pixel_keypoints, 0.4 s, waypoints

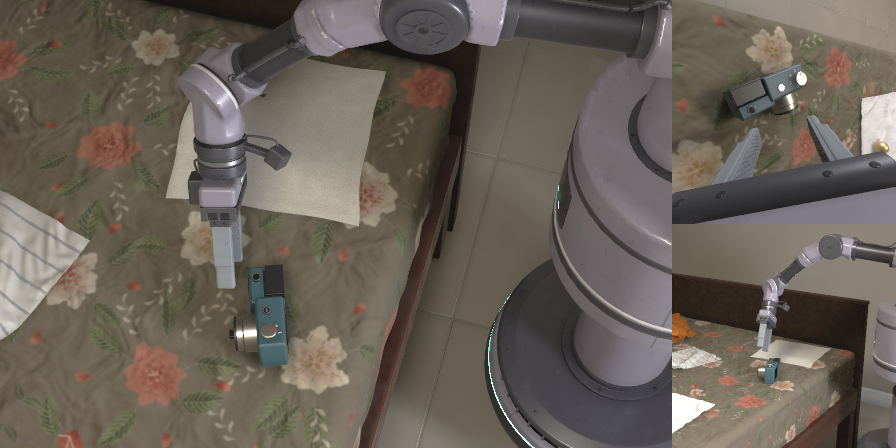R -146 57 1534, 2 89 46, -6 46 -89, 62. Camera 1464, -2 -52 -86

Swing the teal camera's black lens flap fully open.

R388450512390553507389590505
